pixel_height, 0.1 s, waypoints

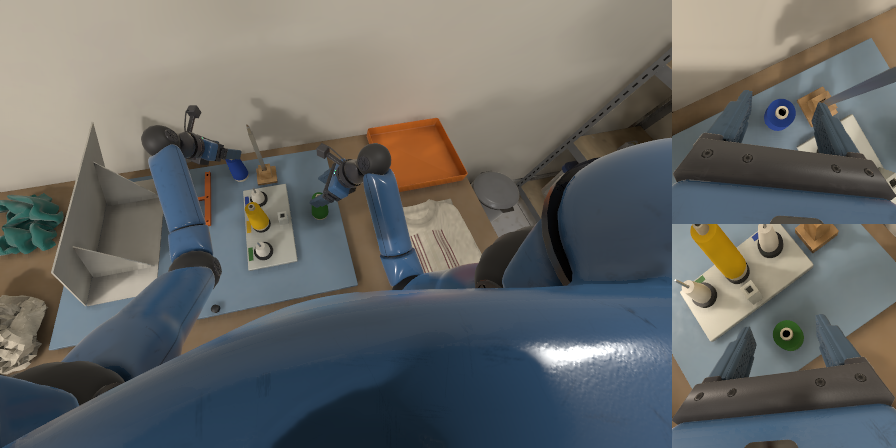R -41 631 404, -58 80 16, 26 0 97, 75. L -342 632 555, 27 77 58, 90 0 -43, 75. Base. Camera 792, 1 90 43, 100 -1 0

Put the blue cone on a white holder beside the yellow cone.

R319190161 L225149160501500500500 B500500500
